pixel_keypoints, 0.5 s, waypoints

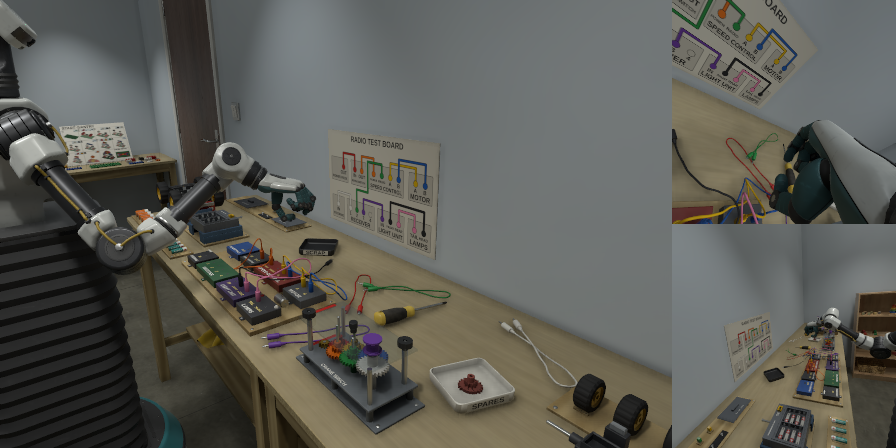R -88 -13 1123, 34 91 25, 93 -36 5, 8, tips 18 30 107, 18 64 108, 6 44 74, -10 40 66, -21 39 59. Base. Camera 533, -3 -95 -31

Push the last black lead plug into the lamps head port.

R469431463478489510490489497t500500500i500500500m500500499r500500500l500500500
